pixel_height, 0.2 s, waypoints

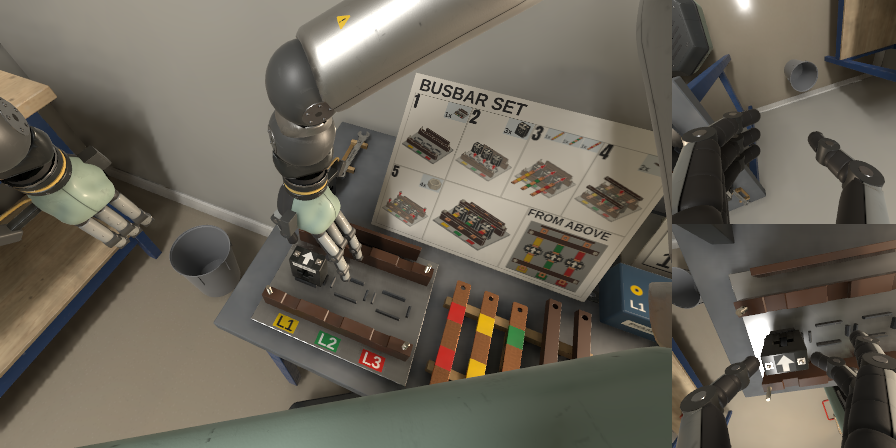R -42 491 286, -1 100 -6, 88 -2 -47, 57, tips 0 -37 144, 23 79 145, 0 38 146, -23 78 145. L -339 416 303, -9 94 32, -74 -28 62, 54, tips 0 37 145, 23 -35 147, 0 -35 147, -23 -35 147. Base. Head -9 56. Camera 591, 0 83 56, 100 0 0

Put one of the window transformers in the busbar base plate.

R322222109507538501517t500490501i500514492m500509500r500513493 L116210175500500500501t500500500i500500500m500500500r500500500 B500500500 E505500
